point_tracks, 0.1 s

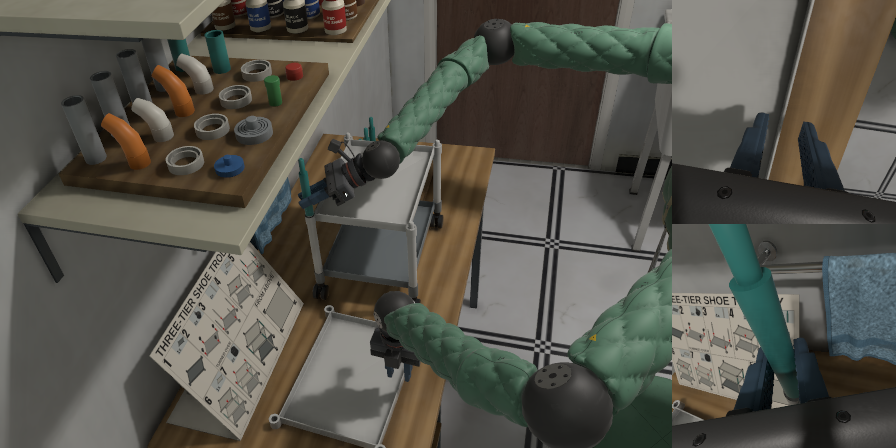R -76 -59 1562, -86 43 26, -9 -64 76, 20. L 143 339 1481, 10 75 65, 93 16 -33, 30. Base. Camera 1298, -10 -75 -65
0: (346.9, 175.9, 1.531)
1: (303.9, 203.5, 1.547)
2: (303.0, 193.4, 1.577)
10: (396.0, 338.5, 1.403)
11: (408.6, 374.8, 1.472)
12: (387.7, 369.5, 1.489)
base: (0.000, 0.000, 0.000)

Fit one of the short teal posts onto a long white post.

0: (347.0, 177.6, 1.534)
1: (303.9, 202.6, 1.557)
2: (303.4, 197.5, 1.572)
10: (395.9, 338.7, 1.403)
11: (408.5, 374.9, 1.473)
12: (387.6, 369.7, 1.489)
